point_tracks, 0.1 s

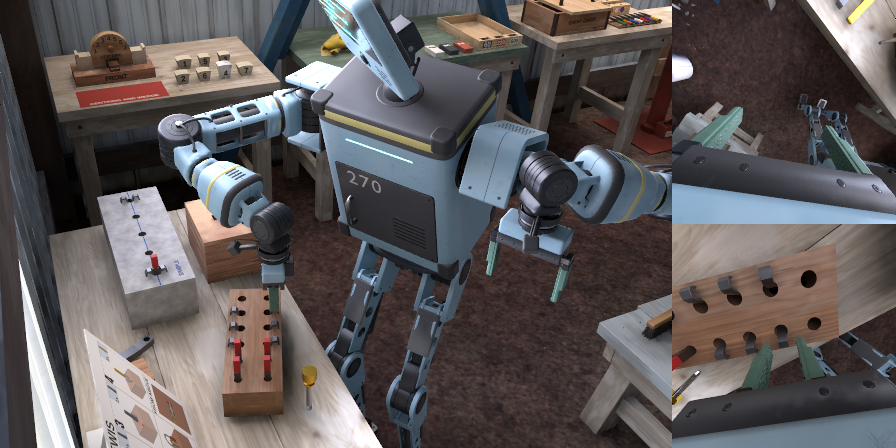R -140 170 1498, -4 83 56, -9 -56 82, 34. L 331 99 1175, -3 83 56, -81 -35 47, 110. Base. Camera 1095, 3 -83 -56
0: (272.0, 256.0, 1.430)
1: (273.1, 306.6, 1.475)
2: (272.8, 290.7, 1.520)
10: (536.1, 223.2, 1.107)
11: (488.6, 265.3, 1.205)
12: (558.2, 293.9, 1.145)
base: (0.000, 0.000, 0.000)

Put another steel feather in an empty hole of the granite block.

0: (271.9, 263.0, 1.439)
1: (273.0, 313.1, 1.484)
2: (272.7, 297.1, 1.529)
10: (536.0, 223.5, 1.107)
11: (488.5, 265.7, 1.205)
12: (558.1, 294.2, 1.145)
